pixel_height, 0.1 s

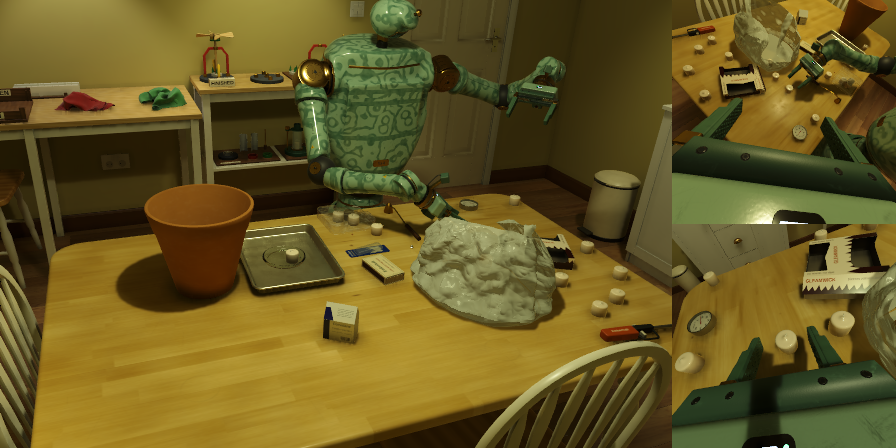R 403 752 1636, 83 53 16, 19 0 -98, 63. L 630 490 1858, -46 58 -67, -83 -1 56, 110. Base. Camera 810, 2 43 90, 100 -4 0

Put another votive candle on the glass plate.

R459219052500500500500 L526116320 B500500500
